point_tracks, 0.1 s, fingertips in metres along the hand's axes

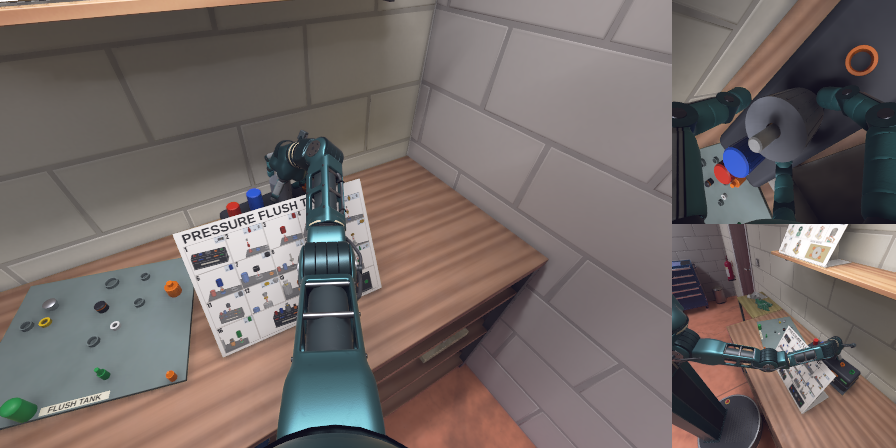R -154 -109 831, -36 38 85, 63 77 -7, 68, tips 0 -42 153, 37 21 153, -37 21 153. Base. Camera 691, 0 -71 -70
0: (289.9, 159.9, 0.729)
1: (270.1, 171.9, 0.834)
2: (289.7, 196.0, 0.828)
3 thumb: (0.000, -0.042, 0.153)
4 index: (0.037, 0.021, 0.153)
5 middle: (-0.037, 0.021, 0.153)
base: (0.000, 0.000, 0.000)

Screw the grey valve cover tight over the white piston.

0: (291.4, 158.9, 0.732)
1: (270.2, 173.7, 0.833)
2: (289.2, 193.9, 0.830)
3 thumb: (0.000, -0.037, 0.153)
4 index: (0.032, 0.018, 0.153)
5 middle: (-0.032, 0.018, 0.153)
